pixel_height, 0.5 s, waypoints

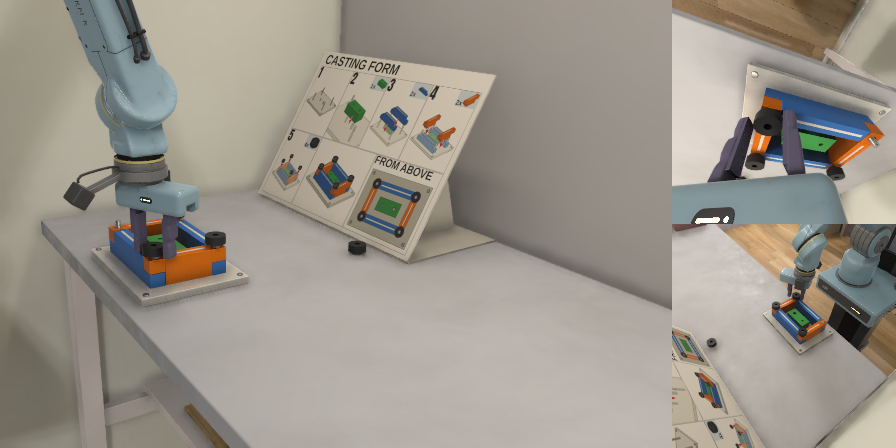R -245 322 865, 0 100 0, -91 0 41, 36. Camera 390, 1 31 95, 100 -4 0

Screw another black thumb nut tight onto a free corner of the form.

R141247068500364500500
